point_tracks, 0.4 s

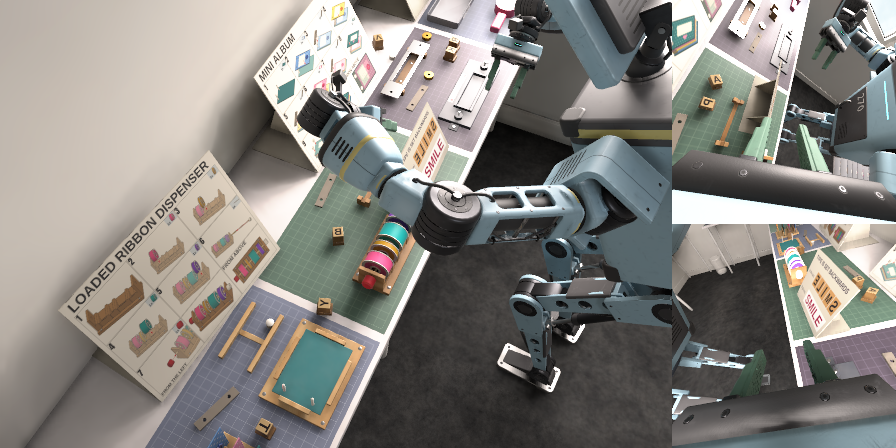R 403 -329 1511, -36 93 7, -90 -37 25, 52. L 99 -204 1308, 61 0 79, 79 2 -61, 36. Base. Camera 1235, -1 -55 -84
0: (519.1, 41.7, 1.503)
1: (514.6, 93.0, 1.502)
2: (486.0, 83.6, 1.520)
10: (348.3, 118.7, 1.213)
11: (393.2, 125.4, 1.291)
12: (371.2, 127.2, 1.325)
base: (0.000, 0.000, 0.000)

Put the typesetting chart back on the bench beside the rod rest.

0: (519.1, 41.7, 1.503)
1: (514.6, 93.1, 1.503)
2: (486.0, 83.7, 1.521)
10: (347.8, 117.7, 1.212)
11: (393.0, 124.5, 1.289)
12: (371.0, 126.5, 1.323)
